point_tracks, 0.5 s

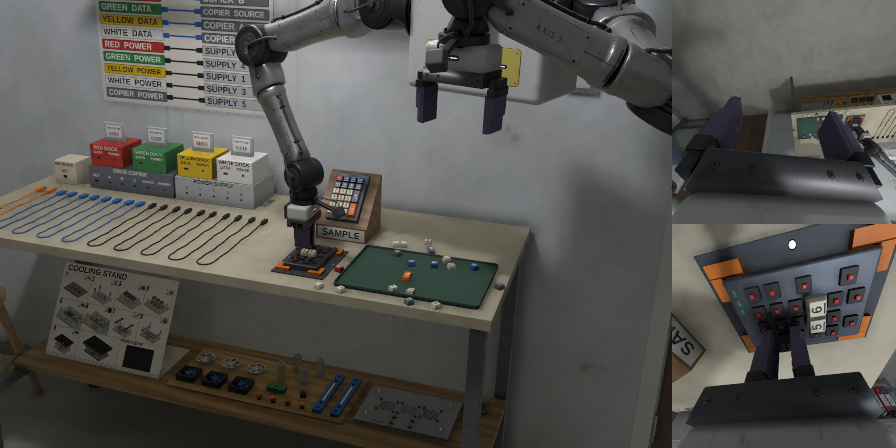R -78 42 2035, -1 94 35, -35 33 -88, 18. L 172 -149 1146, -1 94 35, -79 -22 58, 94. Base. Camera 800, 1 -94 -35
0: (303.2, 194.1, 1.993)
1: (306.5, 237.3, 2.051)
2: (300.6, 242.5, 2.018)
10: (463.6, 29.5, 1.104)
11: (423.5, 110.9, 1.179)
12: (494.6, 123.1, 1.113)
base: (0.000, 0.000, 0.000)

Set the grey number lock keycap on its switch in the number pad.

0: (303.5, 194.2, 1.993)
1: (307.6, 236.4, 2.058)
2: (299.4, 243.6, 2.012)
